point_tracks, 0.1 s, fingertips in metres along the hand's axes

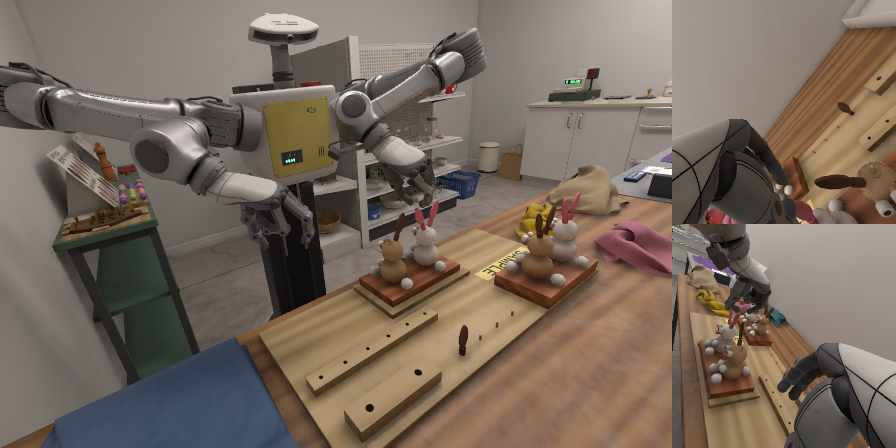R -93 24 566, 30 81 50, 94 -16 -30, 67, tips 12 9 134, 26 92 135, 7 92 135, -11 44 71. L 171 -42 667, 41 79 46, -58 -17 80, 8, tips 17 -33 122, 18 -68 124, 7 -47 80, -10 -44 71. Base. Camera 441, -9 -91 -39
0: (254.2, 177.3, 0.506)
1: (262.1, 240.0, 0.579)
2: (305.3, 232.6, 0.553)
3 thumb: (0.012, 0.009, 0.134)
4 index: (0.026, 0.092, 0.135)
5 middle: (0.007, 0.092, 0.135)
6 ring: (-0.011, 0.044, 0.071)
10: (398.0, 152.6, 0.612)
11: (411.1, 202.4, 0.679)
12: (421.4, 203.9, 0.656)
13 thumb: (0.017, -0.033, 0.122)
14 index: (0.018, -0.068, 0.124)
15 middle: (0.007, -0.047, 0.080)
16 ring: (-0.010, -0.044, 0.071)
base: (0.000, 0.000, 0.000)

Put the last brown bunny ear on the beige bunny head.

0: (254.4, 177.4, 0.505)
1: (262.2, 240.1, 0.579)
2: (305.5, 232.7, 0.553)
4 index: (0.026, 0.093, 0.135)
5 middle: (0.008, 0.092, 0.135)
6 ring: (-0.011, 0.043, 0.070)
10: (405.6, 142.5, 0.575)
11: (415.1, 197.6, 0.642)
12: (426.2, 199.5, 0.620)
14 index: (0.018, -0.067, 0.124)
